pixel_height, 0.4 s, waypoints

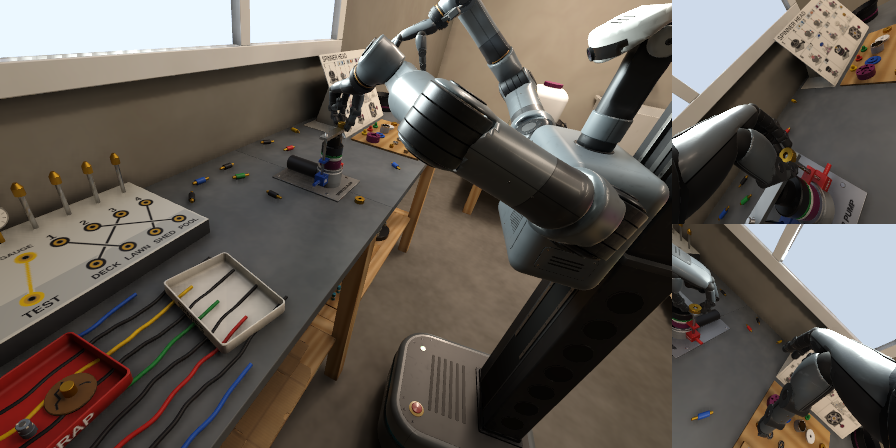R 226 148 1073, 0 100 0, -95 0 31, 96, tips 17 -13 122, 29 106 123, 6 107 125, -18 107 121. L 56 272 879, -7 99 11, 51 13 -85, 21, tips 17 -25 124, 25 -63 125, 6 -62 124, -14 -42 56. Base. Camera 442, 8 57 82, 99 -13 0

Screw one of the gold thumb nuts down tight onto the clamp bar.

R403067294t500500500 L342120171500499500514t499505500i501491500m500492500r500502506 B500500500
